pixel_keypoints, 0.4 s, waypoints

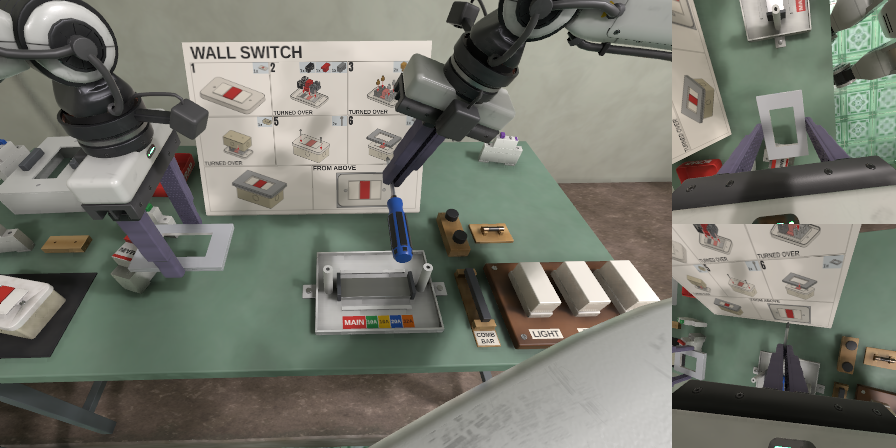R 88 -74 482, -34 49 80, 94 22 26, 4. L -213 26 440, 1 66 75, 2 75 -66, 76. Base. Head -25 48. Camera 457, 0 -67 -74

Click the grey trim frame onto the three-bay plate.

R604336500550423501563428499 L193464447237605461277524453 E500500
